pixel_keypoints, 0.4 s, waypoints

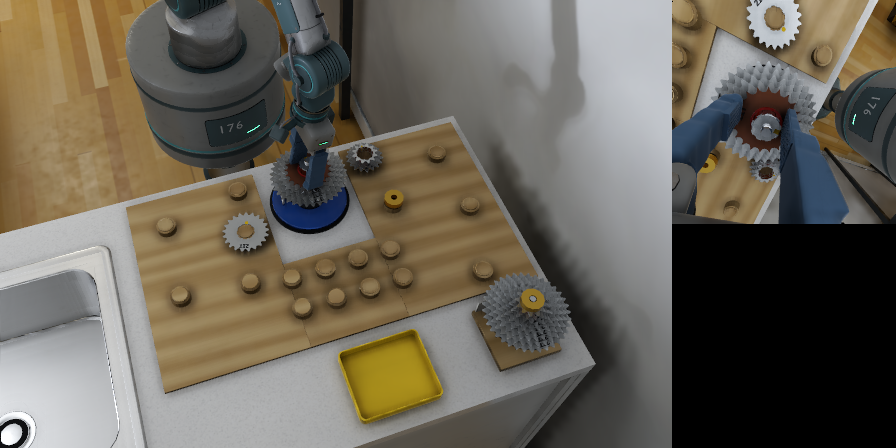R -70 -124 1322, -17 51 84, -45 -80 40, 51. Base. Camera 1160, 0 -55 -84

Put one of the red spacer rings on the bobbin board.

R471344501470422502456385499 B500500500
